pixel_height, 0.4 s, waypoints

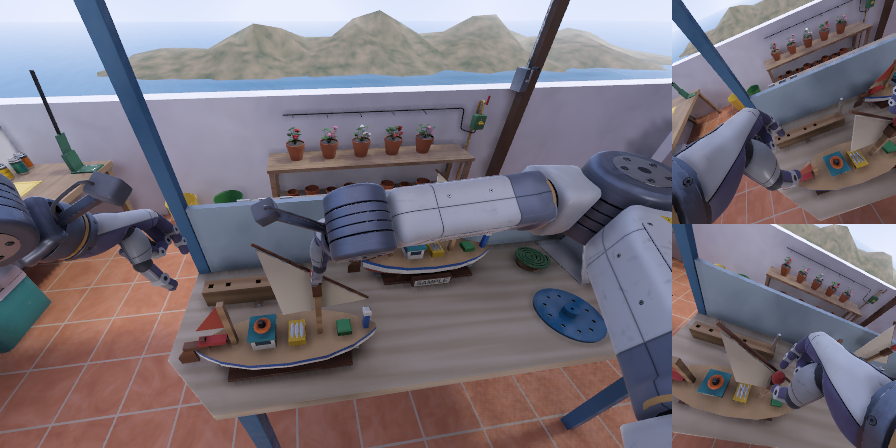R -35 360 332, -25 97 1, 4 0 100, 17, tips 14 23 125, 16 66 125, 7 44 66, -9 41 59, -21 39 57. L -255 315 302, 31 95 7, 18 1 -98, 40, tips 15 -9 124, 15 -84 125, 6 -43 74, -10 -40 66, -21 -39 60. Base. Camera 641, 0 61 79, 100 0 0

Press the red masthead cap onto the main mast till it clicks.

R314261300499500484504t501499500i499505500m499499507r499500506l500500502 L175263326499501500501t500501500i500499500m500500500r500500500l501501500 B500500500
